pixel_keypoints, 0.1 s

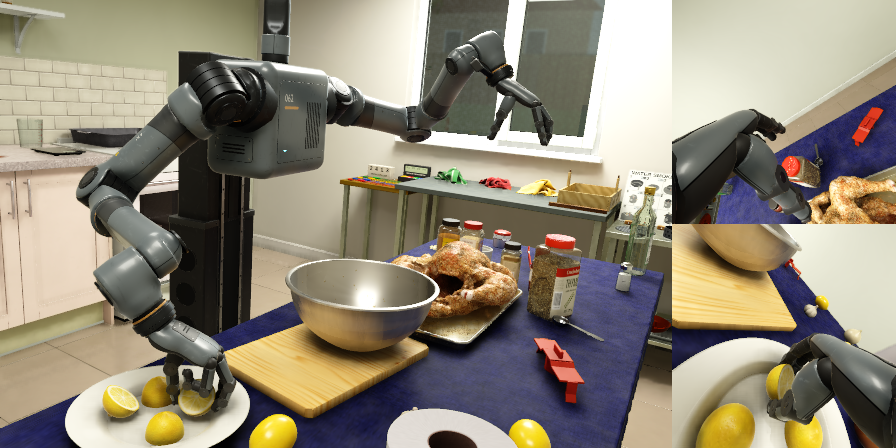R -219 273 880, -7 97 23, 100 7 0, 46, tips 17 16 124, 26 78 125, 6 78 125, -13 40 62. L 422 -201 1295, -7 97 22, -90 -15 41, 96, tips 17 13 122, 29 -106 123, 6 -107 125, -18 -107 121. Base. Camera 509, 6 -97 -22

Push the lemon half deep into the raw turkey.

R362650500346754500377757500t501510498i500496500m500492499r500500497 L687290500
